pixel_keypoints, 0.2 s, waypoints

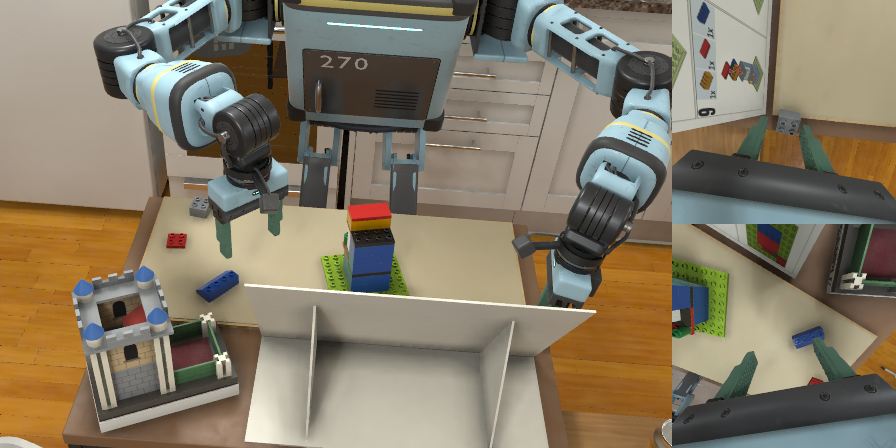R -132 21 1248, -4 75 66, -78 38 -49, 78. L 318 146 1242, -22 77 59, 19 -56 81, 44. Base. Camera 956, 5 -76 -65

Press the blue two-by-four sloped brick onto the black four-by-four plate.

R389458518417527518368569514 L735555500704620500705662500 B500500500
